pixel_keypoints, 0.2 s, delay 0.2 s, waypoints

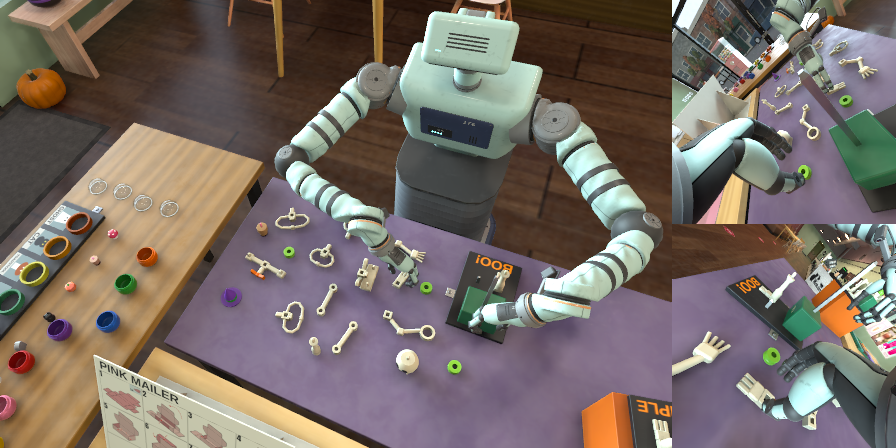R 166 131 1177, 7 57 82, 80 45 -38, 35, tips 13 15 105, 18 63 105, 3 64 105. L 323 215 976, 7 56 82, 99 3 -10, 29, tips 13 -19 105, 18 -60 105, 3 -60 106. Base. Camera 1098, -7 -56 -82

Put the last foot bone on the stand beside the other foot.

R563541505551568505572586503t500500500i499499500m500499500 L664615500665652500638650500i500500500m500500500 B500500500
